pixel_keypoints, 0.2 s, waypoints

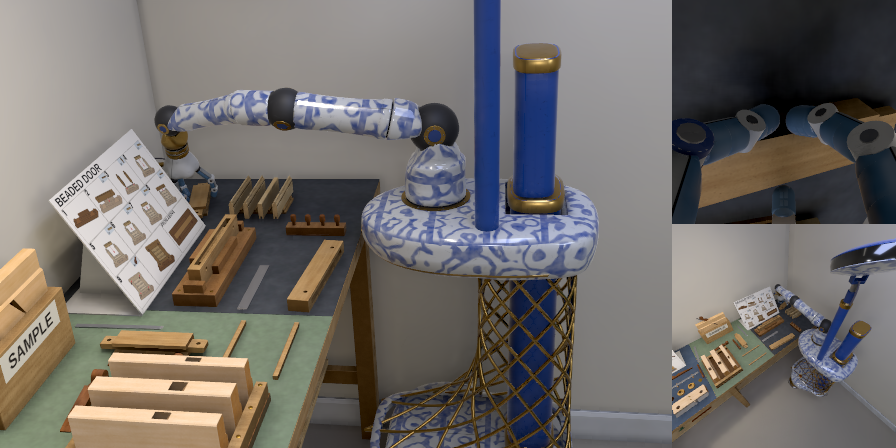R -392 -77 2259, 6 70 71, 42 -66 62, 42, tips 0 -12 147, 9 5 147, -56 32 147. Base. Camera 908, -8 -90 -43

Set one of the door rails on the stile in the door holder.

R345409502347472501360447503t500500500i500500500m501500500 B500500500
